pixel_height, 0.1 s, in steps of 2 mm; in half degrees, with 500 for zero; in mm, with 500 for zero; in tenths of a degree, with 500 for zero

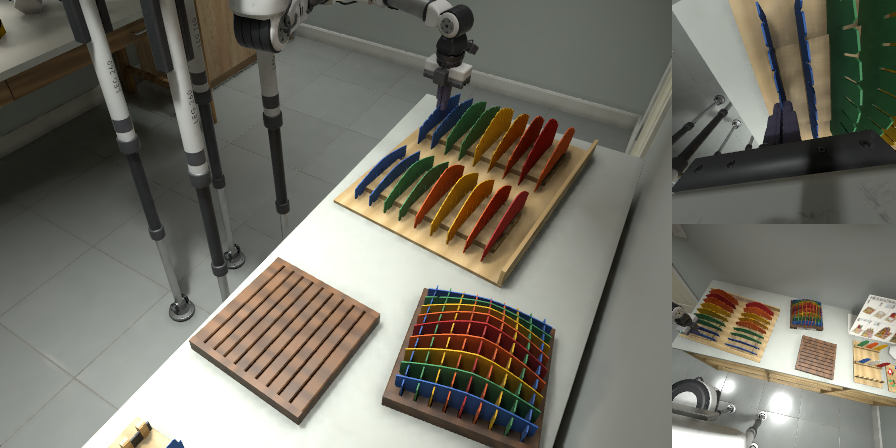R 287 732 1225, 0 100 1, 79 0 -61, 1. Base. Camera 1631, 0 69 72, 100 -1 0

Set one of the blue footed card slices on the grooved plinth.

R441102451500500500499 B500500500
